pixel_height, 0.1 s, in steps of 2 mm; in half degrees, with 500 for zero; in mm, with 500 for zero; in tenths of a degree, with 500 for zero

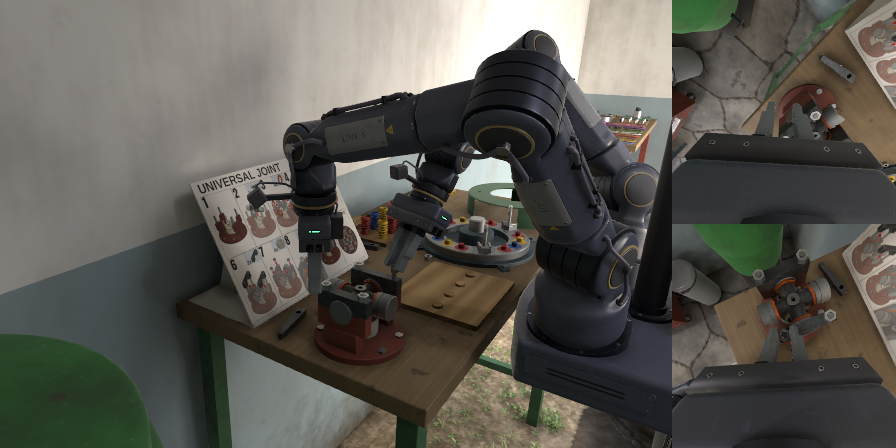R 111 380 860, -43 85 -31, -59 0 81, 16. L -32 368 758, 0 100 0, -5 0 100, 24. Base. Camera 1375, 0 34 94, 100 -1 0

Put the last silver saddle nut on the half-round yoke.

R395263497501500499484 L314280504 B500500500
